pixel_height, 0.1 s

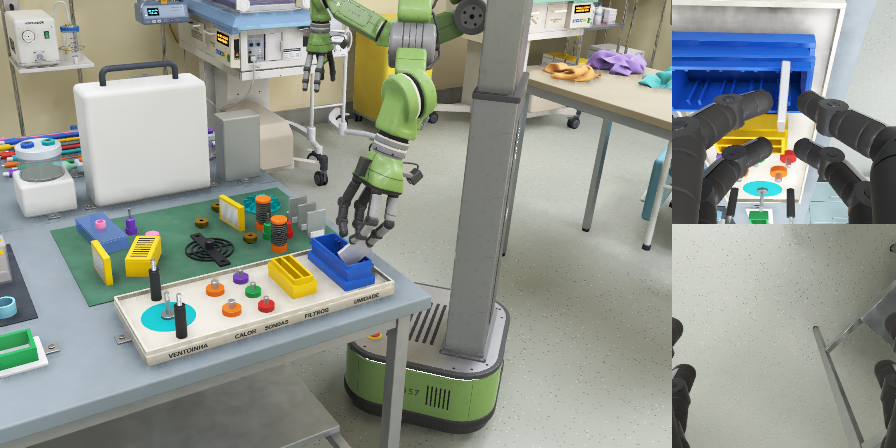R -35 533 2137, 0 100 0, -32 0 -95, 126, tips 18 -74 147, 18 74 147, -18 74 147, -18 -74 147. L 55 541 1103, -30 94 -18, 51 0 -86, 15, tips 19 16 146, 18 -15 146, -18 -16 147, -18 15 146. Base. Camera 650, 1 43 90, 100 -3 0

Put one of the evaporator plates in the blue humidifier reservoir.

R318081118 L357237103496500506501t500500500i500500500m500500500r500501500 B500500500
